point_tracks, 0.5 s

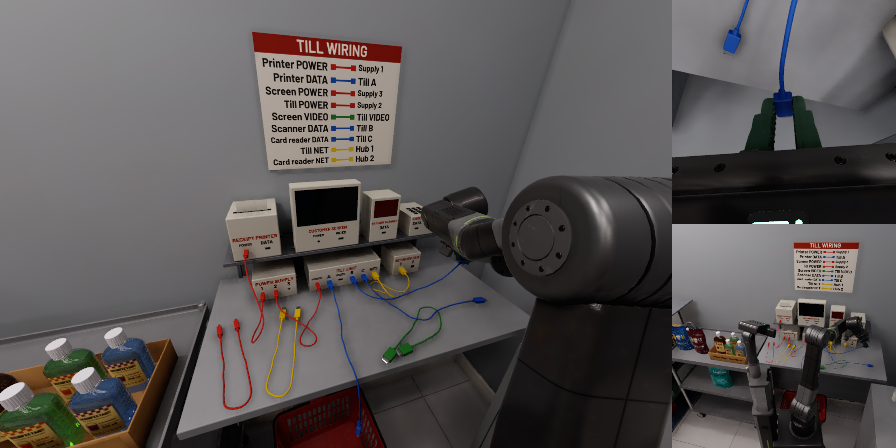R 386 103 678, 36 65 67, -69 -30 66, 16. Base. Head 60 24. Camera 1426, 0 -91 -41
0: (463.4, 232.3, 0.598)
1: (468.8, 259.5, 0.666)
2: (456.2, 254.8, 0.690)
base: (0.000, 0.000, 0.000)
head: (1.041, 0.419)

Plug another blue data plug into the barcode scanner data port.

0: (441.3, 218.8, 0.580)
1: (434.3, 243.8, 0.672)
2: (427.2, 243.1, 0.677)
head: (1.038, 0.420)
